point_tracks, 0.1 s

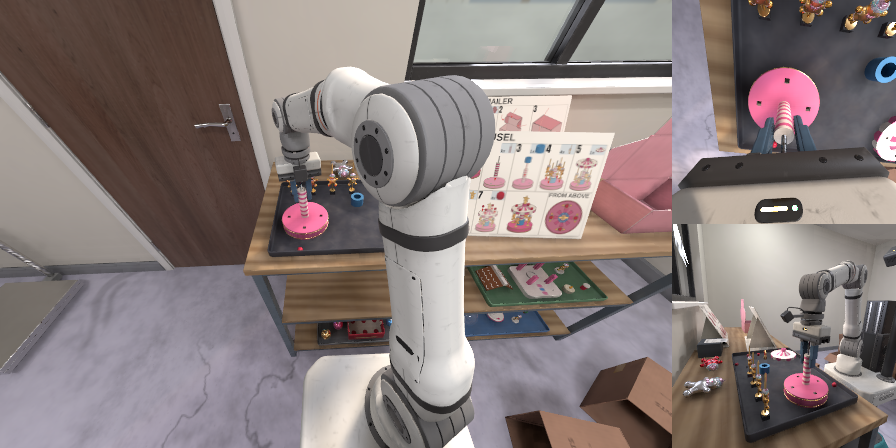R -97 -81 650, 0 71 71, 96 -19 18, 27. Base. Camera 518, 0 -71 -71
0: (296.4, 157.0, 0.565)
1: (293.4, 196.3, 0.645)
2: (309.5, 193.6, 0.654)
base: (0.000, 0.000, 0.000)

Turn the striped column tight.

0: (296.3, 157.0, 0.565)
1: (296.1, 195.8, 0.647)
2: (306.8, 194.1, 0.653)
